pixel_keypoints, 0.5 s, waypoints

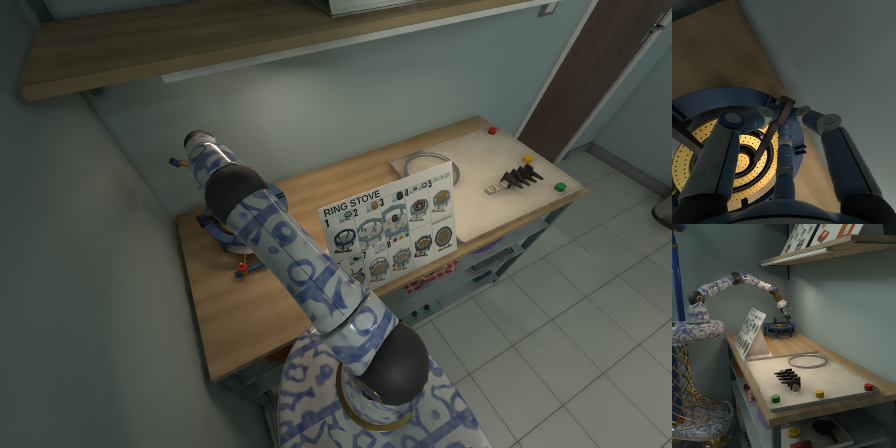R -391 -137 922, -27 20 94, 53 -79 32, 3, tips 0 -13 146, 5 5 144, -6 5 144. Base. Camera 1600, 0 -61 -79

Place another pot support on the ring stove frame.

R373415509375443506382431509t500519488i483487485m516489487
